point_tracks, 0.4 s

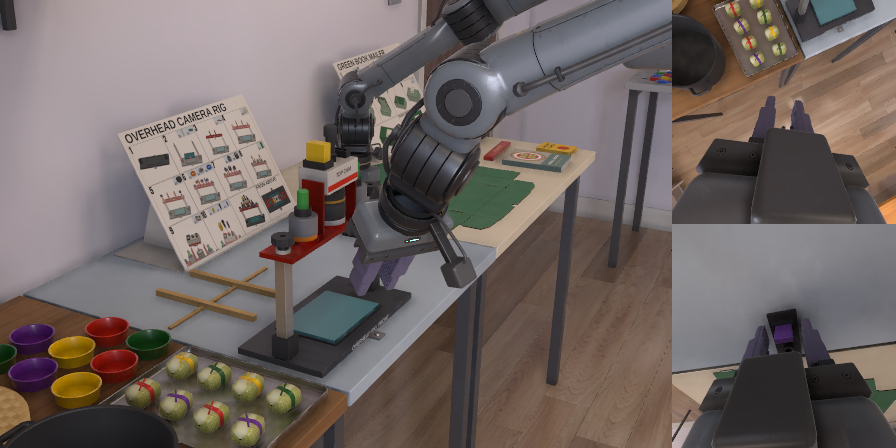R 42 -10 1901, 0 93 36, -87 -18 46, 48. L 43 60 980, -25 59 77, 90 -15 41, 25. Base. Camera 1480, 0 -93 -35
0: (354.7, 166.2, 1.858)
1: (367.8, 221.3, 1.885)
2: (340.5, 215.9, 1.916)
10: (405.6, 212.3, 0.888)
11: (390.6, 272.6, 0.990)
12: (355.1, 279.7, 0.971)
base: (0.000, 0.000, 0.000)

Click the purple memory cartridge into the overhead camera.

0: (354.7, 166.3, 1.858)
1: (360.8, 219.9, 1.893)
2: (347.4, 217.3, 1.908)
10: (405.6, 212.3, 0.888)
11: (390.6, 272.7, 0.989)
12: (355.1, 279.8, 0.971)
